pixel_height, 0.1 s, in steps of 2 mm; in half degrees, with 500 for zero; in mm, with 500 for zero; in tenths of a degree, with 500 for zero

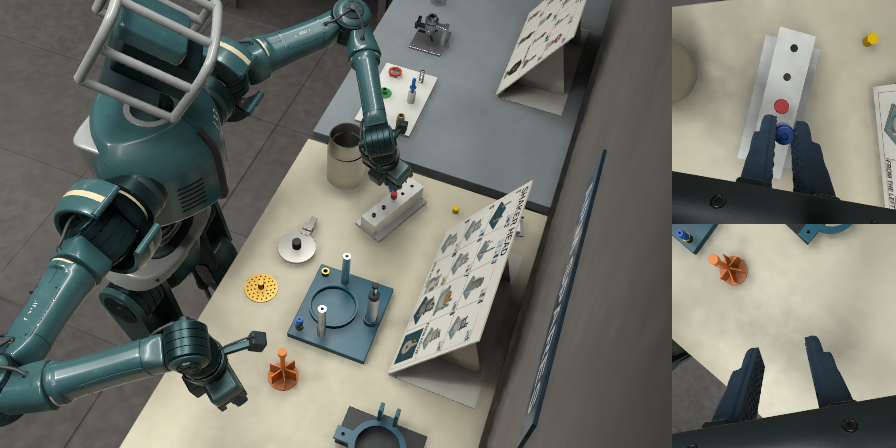R -132 1126 517, 22 96 14, 54 0 -84, 36. L 175 1299 1116, 23 94 25, 73 1 -69, 14. Base. Camera 2294, 3 79 61, 100 -3 0

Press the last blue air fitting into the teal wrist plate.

R232387584 L376197495499517501486
